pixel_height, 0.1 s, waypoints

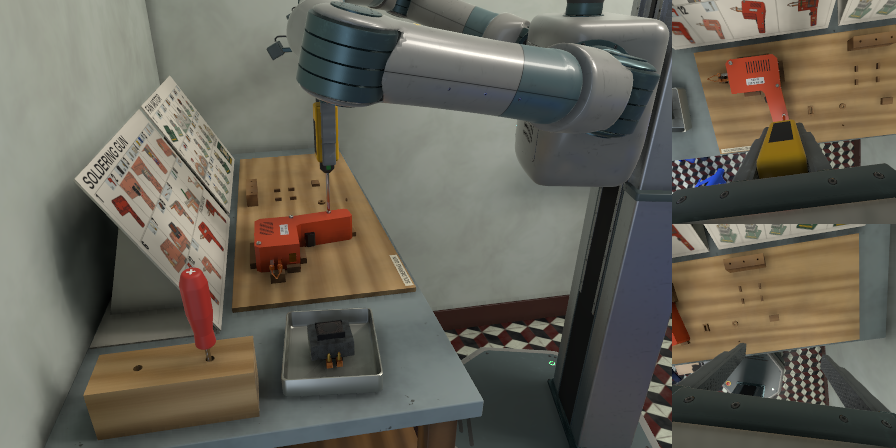R -20 255 1261, 0 100 0, 13 0 99, 128. L -27 291 929, 0 100 0, -18 0 98, 42. Base. Camera 475, -1 43 90, 100 3 0

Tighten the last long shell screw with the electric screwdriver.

R330100220500500500500 L326154184500497500490 B501500500
